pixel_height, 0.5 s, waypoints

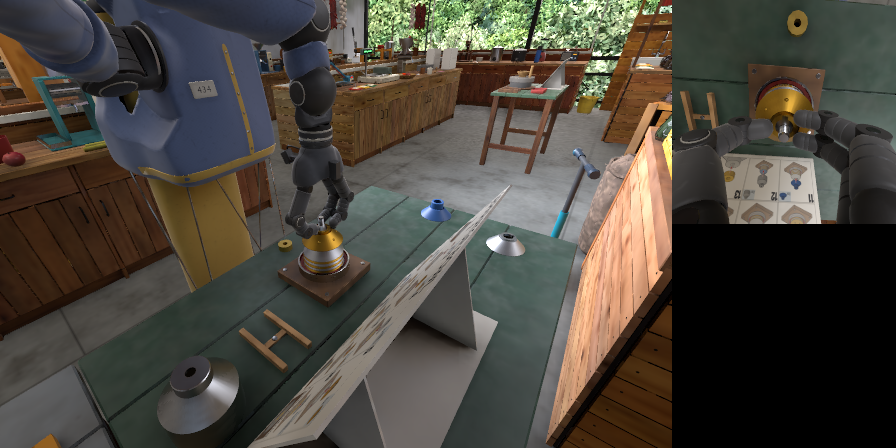R -42 330 530, -1 100 0, 63 0 78, 23, tips 0 -24 159, 15 20 160, -15 22 160. Base. Camera 452, -2 52 86, 100 3 0

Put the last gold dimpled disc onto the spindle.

R321232109500500500485t500506498i500497499m500494498 B500500500
